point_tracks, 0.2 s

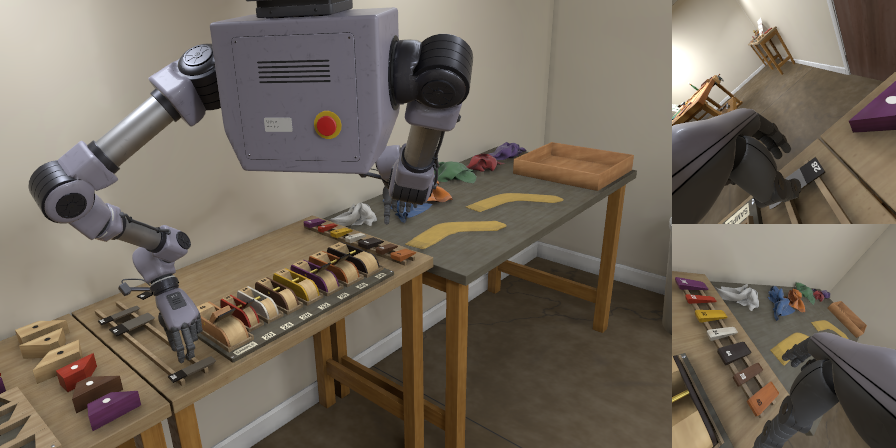R 171 -29 1805, 1 94 35, 38 -32 87, 96, tips 15 -12 123, 26 105 124, 5 106 125, -16 106 122, -40 102 103. L -357 290 1366, 6 92 38, -60 -27 75, 37, tips 15 -21 124, 23 -73 125, 5 -73 126, -11 -40 66, -27 -38 59. Base. Camera 1698, -6 -92 -39
0: (392.9, 174.9, 1.763)
1: (385.9, 219.5, 1.755)
2: (397.4, 207.5, 1.855)
3: (0.015, -0.012, 0.123)
4: (0.026, 0.105, 0.124)
5: (0.005, 0.106, 0.125)
6: (-0.016, 0.106, 0.122)
7: (-0.040, 0.102, 0.103)
10: (169.5, 304.2, 1.320)
11: (173.3, 344.6, 1.388)
12: (183.5, 355.4, 1.344)
13: (0.015, -0.021, 0.124)
14: (0.023, -0.073, 0.125)
15: (0.005, -0.073, 0.126)
16: (-0.011, -0.040, 0.066)
17: (-0.027, -0.038, 0.059)
base: (0.000, 0.000, 0.000)

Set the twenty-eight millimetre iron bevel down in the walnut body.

0: (393.0, 174.9, 1.763)
1: (386.0, 219.5, 1.754)
2: (397.5, 207.5, 1.855)
10: (173.5, 304.9, 1.326)
11: (177.2, 345.0, 1.394)
12: (188.2, 355.6, 1.352)
13: (0.015, -0.020, 0.124)
14: (0.022, -0.073, 0.125)
16: (-0.011, -0.040, 0.065)
